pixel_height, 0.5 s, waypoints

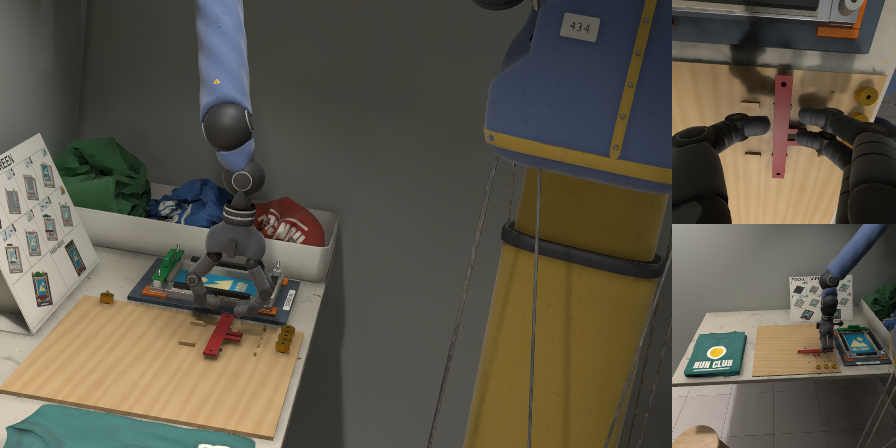R -96 752 1883, 0 100 0, 100 0 -8, 31, tips 0 -28 158, 15 26 160, -15 25 160. Camera 803, 4 28 96, 99 -15 0

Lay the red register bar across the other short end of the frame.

R224324021500500500499t500500500i500500500m500500500
